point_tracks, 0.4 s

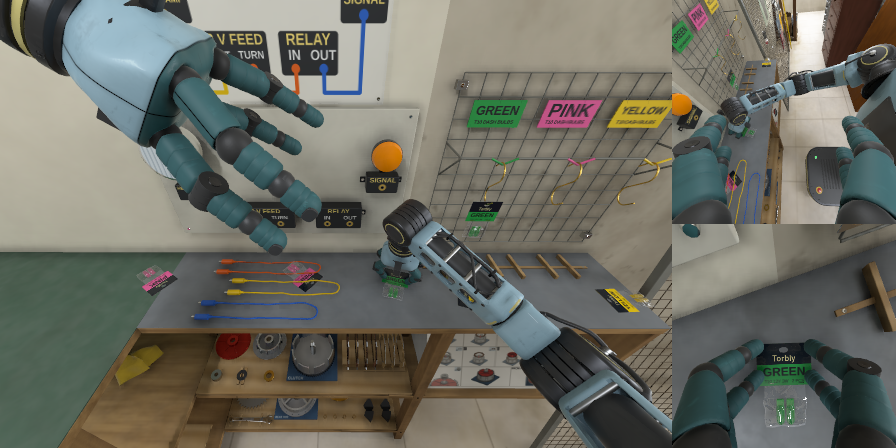R 155 119 658, 11 55 83, 94 20 -26, 40, tips 19 -28 131, 19 28 131, -19 30 132, -19 -30 132. L -34 -47 206, 77 45 44, 2 68 -74, 112, tips 19 66 131, 19 -66 131, -19 -66 131, -19 66 131. Base. Head 0 37. Camera 516, 0 -80 -61
0: (400.8, 247.8, 0.559)
1: (384.6, 267.2, 0.666)
2: (408.2, 273.1, 0.650)
3: (0.019, -0.028, 0.131)
4: (0.019, 0.028, 0.131)
5: (-0.019, 0.030, 0.132)
6: (-0.019, -0.030, 0.132)
10: (120.5, 50.7, 0.153)
11: (281.7, 218.4, 0.158)
12: (298.8, 129.5, 0.255)
13: (0.019, 0.066, 0.131)
14: (0.019, -0.066, 0.131)
15: (-0.019, -0.066, 0.131)
16: (-0.019, 0.066, 0.131)
base: (0.000, 0.000, 0.000)
head: (-0.001, 0.649)

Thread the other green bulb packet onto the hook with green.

0: (403.0, 252.6, 0.546)
1: (382.3, 273.4, 0.652)
2: (413.8, 281.5, 0.631)
3: (0.019, -0.037, 0.131)
4: (0.019, 0.037, 0.131)
5: (-0.019, 0.035, 0.131)
6: (-0.019, -0.034, 0.131)
10: (121.0, 50.6, 0.153)
11: (282.3, 218.4, 0.158)
12: (299.2, 129.4, 0.255)
